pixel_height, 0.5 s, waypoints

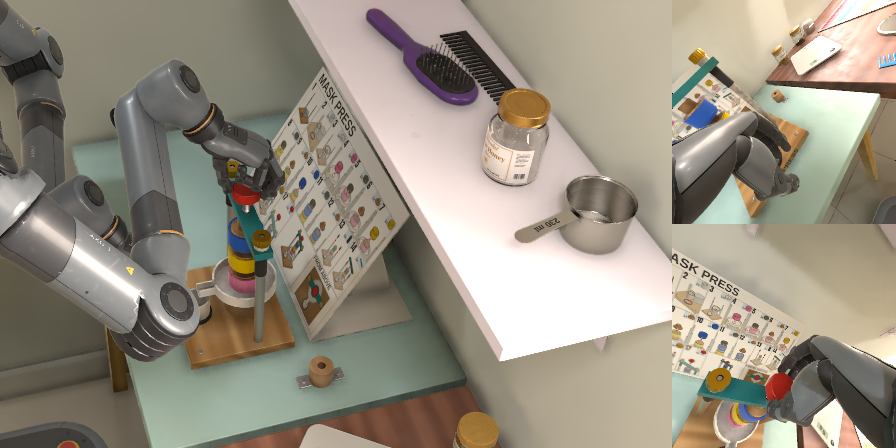R -59 1071 1221, 2 100 1, 100 -2 1, 40, tips 18 18 124, 26 75 125, 6 75 125, -14 43 56. L -212 1268 1136, -1 100 0, -99 -1 10, 34, tips 17 -21 124, 26 -72 125, 6 -72 125, -13 -40 66. Base. Camera 1350, 5 68 73, 100 -8 0

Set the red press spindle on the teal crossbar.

R249185277499461501538t499475499i501519500m500521500r500497508 L147306081500500500501t500500500i500500500m500499500r500500500 B500500500
